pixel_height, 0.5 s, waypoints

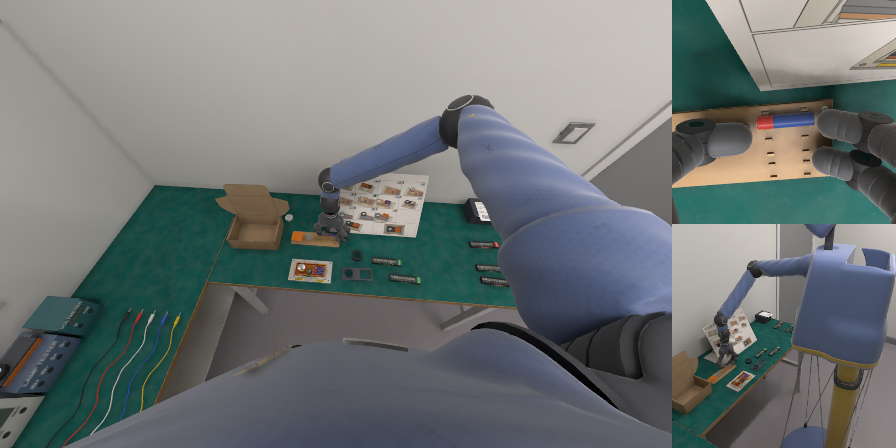R -23 920 564, 0 100 0, 97 0 -24, 45, tips 0 -35 158, 15 33 160, -15 33 160. Base. Head -5 55. Camera 934, 0 82 57, 100 0 0

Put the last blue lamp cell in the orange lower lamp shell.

R331236009500500500489t500507500i500495500m500495500 B500500500 E498499
